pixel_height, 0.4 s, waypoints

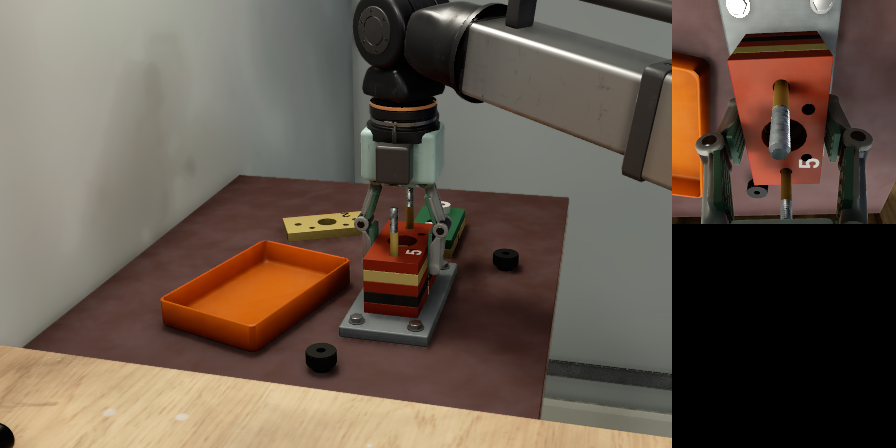R 58 348 798, 0 100 0, 96 0 -29, 53. Base. Camera 399, -1 36 93, 100 3 0

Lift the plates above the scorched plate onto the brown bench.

R395146164500500500487 B500500500
